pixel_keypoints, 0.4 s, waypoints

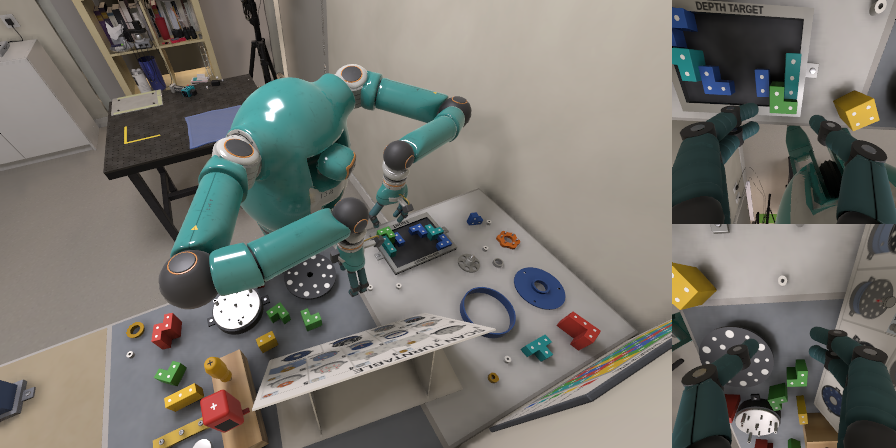R 34 135 768, 3 65 76, 41 69 -60, 56, tips 0 -37 146, 12 36 147, -12 36 147. L 154 -13 900, 2 64 77, -91 32 -25, 56, tips 0 37 146, 12 -36 147, -12 -36 146. Base. Camera 787, -2 -64 -76

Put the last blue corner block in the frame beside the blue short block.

R513537500505558502520598496t500499500i500500500m500501500 L555449500538499499562485501t500500500i500500500m500500500 B519506432
